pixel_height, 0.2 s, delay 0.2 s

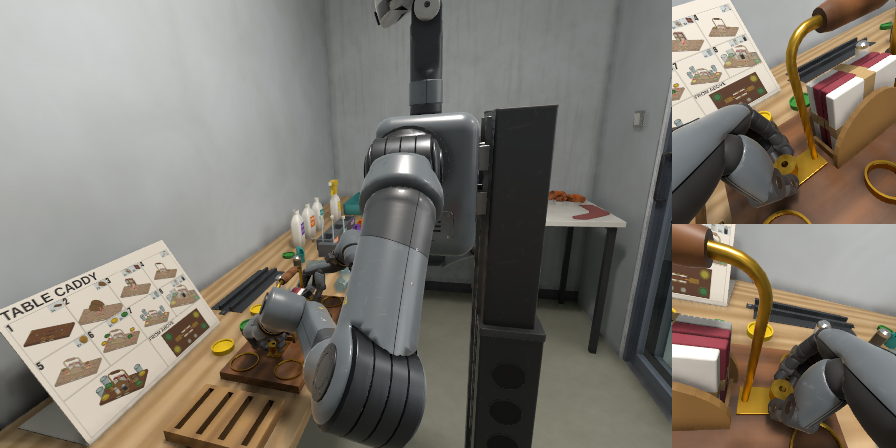R -112 492 929, -27 94 -22, -75 -6 65, 20, tips 17 29 123, 25 65 125, 6 65 124, -13 42 57. L -182 493 707, 13 94 33, 85 7 -52, 19, tips 16 -30 123, 25 -66 125, 6 -66 124, -14 -42 56. Base. Camera 545, -2 27 96, 100 6 0

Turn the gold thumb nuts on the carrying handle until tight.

R309297054501560501485t501509498i500494499m500496499r500500500 L274343053500560499485t502493498i499507498m500504499r500501500 B500500500
